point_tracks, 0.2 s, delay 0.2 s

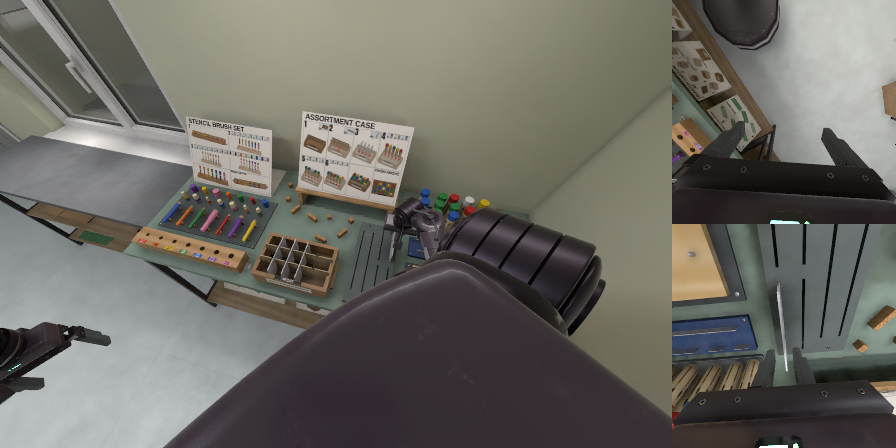R 225 33 858, 7 33 94, -97 -21 15, 24. L -558 289 488, 0 58 81, -76 53 -38, 110. Base. Head -41 54. Camera 1633, 0 -58 -81
0: (402.2, 221.1, 0.745)
1: (401.7, 233.2, 0.855)
2: (389.7, 230.6, 0.862)
10: (4.1, 352.9, 0.390)
11: (31.7, 384.6, 0.463)
12: (105.4, 337.8, 0.512)
base: (0.000, 0.000, 0.000)
head: (-0.711, 0.948)

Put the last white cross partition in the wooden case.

0: (400.3, 225.7, 0.767)
1: (400.1, 236.9, 0.876)
2: (388.4, 234.3, 0.883)
10: (4.0, 353.0, 0.390)
11: (31.6, 384.6, 0.463)
12: (105.3, 337.9, 0.512)
